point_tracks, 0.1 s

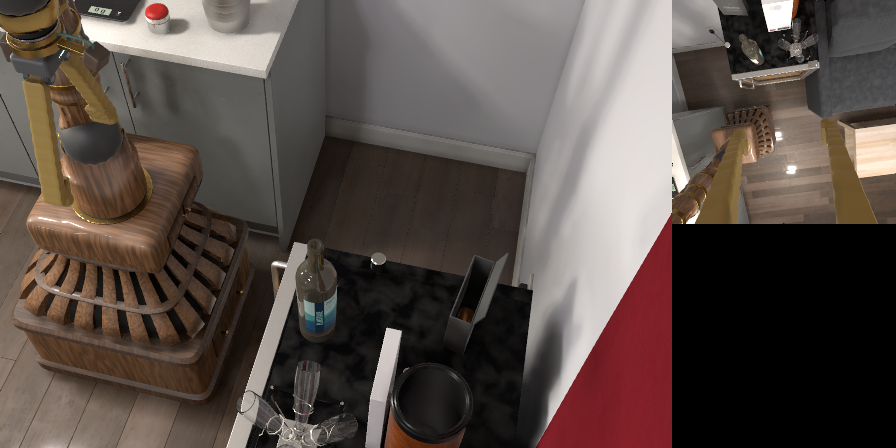R -372 -101 1182, -1 58 81, -24 79 -57, 140. Camera 1516, 1 -58 -81
0: (58.6, 95.6, 1.084)
1: (102.6, 114.9, 1.227)
2: (57.3, 195.9, 1.136)

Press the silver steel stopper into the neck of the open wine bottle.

0: (85.3, 98.4, 1.109)
1: (121.0, 126.2, 1.241)
2: (88.4, 185.8, 1.173)
